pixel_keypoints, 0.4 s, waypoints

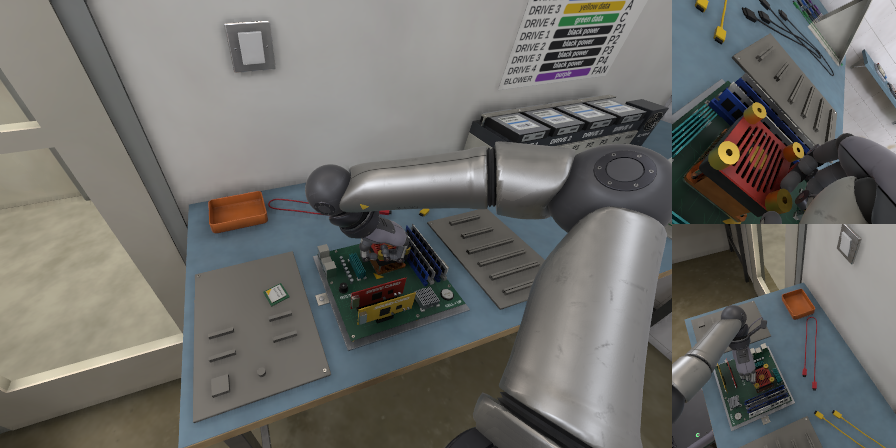R 86 65 555, 0 75 66, 98 -12 13, 11, tips 14 23 91, 14 56 92, 6 37 62, -9 34 55. Base. Head -30 42. Camera 477, 0 -74 -67

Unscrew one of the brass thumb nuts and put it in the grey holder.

R552474495539544514549557481t500500500i500501500m500500500r500500500 B501501500 E499500
